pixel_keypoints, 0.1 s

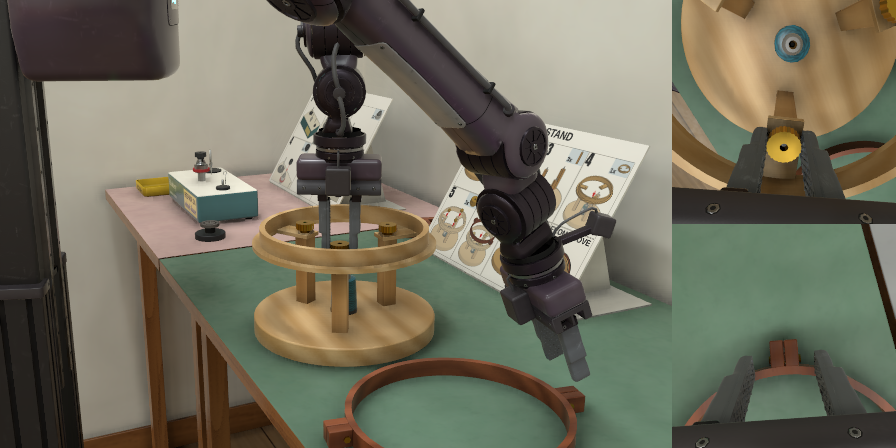R 271 159 915, 36 86 35, 26 27 -93, 48. L 5 26 1058, 0 96 28, 100 2 -6, 26. Base. Camera 471, 0 -96 -27

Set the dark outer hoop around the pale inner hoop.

R699571500 L503399499515531492490524507 B500500500
